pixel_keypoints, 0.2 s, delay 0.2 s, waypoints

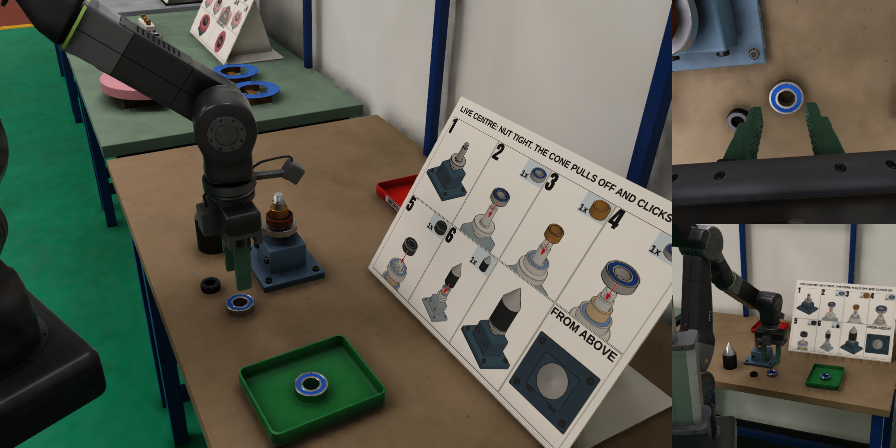R -139 67 922, 0 86 51, 42 47 -78, 41. Base. Camera 595, 0 -86 -51

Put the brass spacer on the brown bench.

R411355494410460494423488494 B500500500
